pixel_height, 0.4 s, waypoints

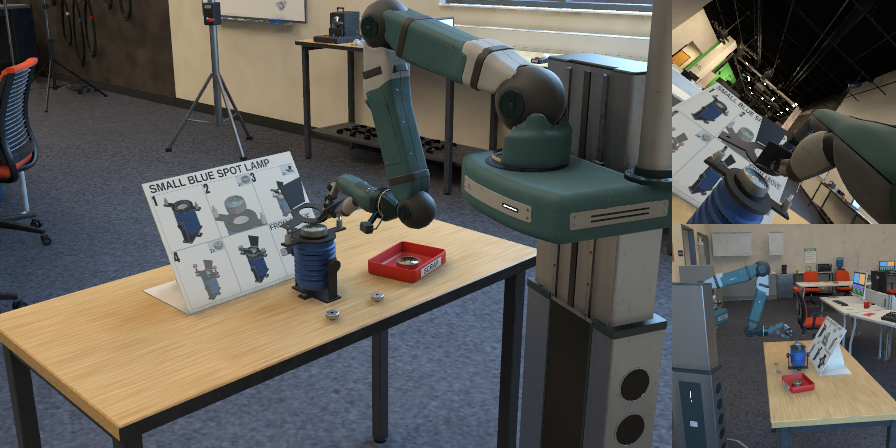R -26 533 1720, -56 64 53, -41 -77 49, 0, tips 15 38 124, 21 49 125, 4 54 125. Base. Camera 745, -1 31 95, 100 2 0

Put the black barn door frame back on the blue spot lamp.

R329208211499501500501t504516494i499495498m500497499 B500500500
